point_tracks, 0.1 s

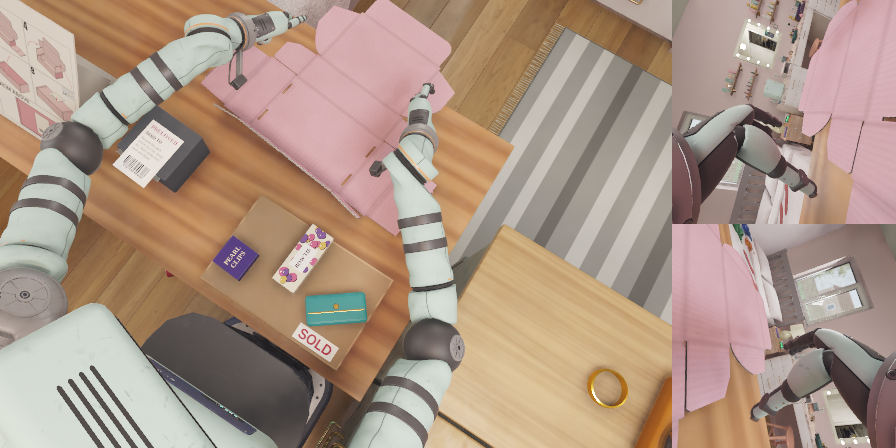R 175 -203 983, 40 -8 91, -4 -100 -7, 81, tips 13 -10 103, 18 89 104, 3 90 105. L -109 -388 1022, 9 -28 96, -89 40 21, 61, tips 13 10 103, 13 -89 104, 5 -36 62. Base. Camera 976, 2 -25 -97
0: (409.4, 109.8, 0.873)
1: (426.9, 143.6, 0.986)
2: (425.6, 90.6, 0.979)
3: (0.013, -0.010, 0.103)
4: (0.018, 0.089, 0.104)
5: (0.003, 0.090, 0.105)
10: (267.5, 23.3, 0.908)
11: (263.3, 38.4, 1.031)
12: (298.4, 19.0, 1.014)
13: (0.013, 0.010, 0.103)
14: (0.013, -0.089, 0.104)
15: (0.005, -0.036, 0.062)
base: (0.000, 0.000, 0.000)

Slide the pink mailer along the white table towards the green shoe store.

0: (410.6, 111.5, 0.875)
1: (426.1, 144.8, 0.990)
2: (424.2, 92.0, 0.982)
3: (0.013, -0.010, 0.104)
5: (0.004, 0.090, 0.105)
10: (268.8, 24.4, 0.915)
11: (264.7, 39.3, 1.038)
12: (299.3, 19.6, 1.021)
15: (0.005, -0.036, 0.063)
